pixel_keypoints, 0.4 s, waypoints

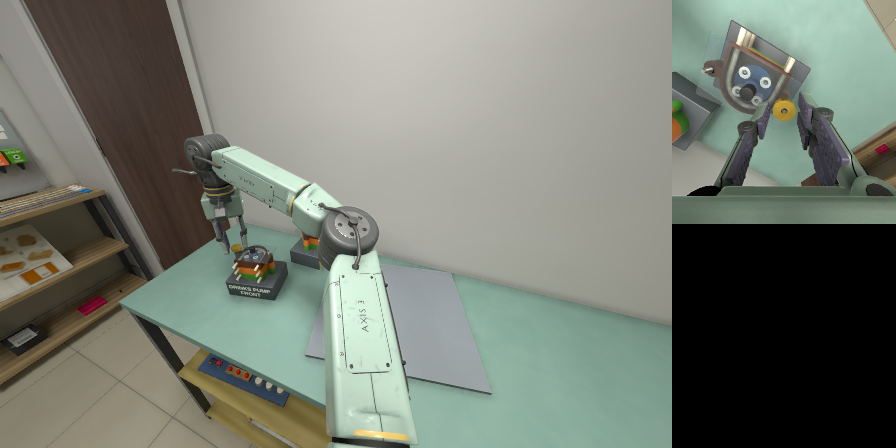R -277 53 615, 0 85 52, -94 17 -28, 34. Base. Camera 1313, 0 -86 -52

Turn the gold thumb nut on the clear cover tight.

R388468500405523507392532493 B500500500
